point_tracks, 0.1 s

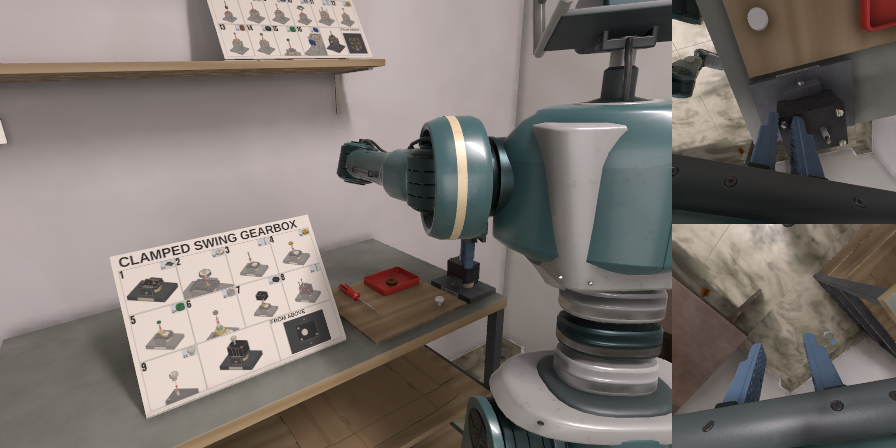R 637 23 964, 6 95 30, -100 4 5, 40. L 342 99 1055, 6 95 31, -7 -30 95, 13. Base. Camera 530, -6 -95 -30
0: (609.1, 183.2, 0.928)
1: (614.7, 232.1, 0.963)
2: (589.0, 233.2, 0.965)
10: (467.9, 217.1, 1.018)
11: (463.5, 258.5, 1.071)
12: (468.3, 263.5, 1.039)
base: (0.000, 0.000, 0.000)

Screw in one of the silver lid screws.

0: (609.2, 183.2, 0.928)
1: (614.7, 232.1, 0.963)
2: (589.0, 233.2, 0.965)
10: (467.9, 217.2, 1.018)
11: (464.2, 258.5, 1.071)
12: (467.8, 263.6, 1.039)
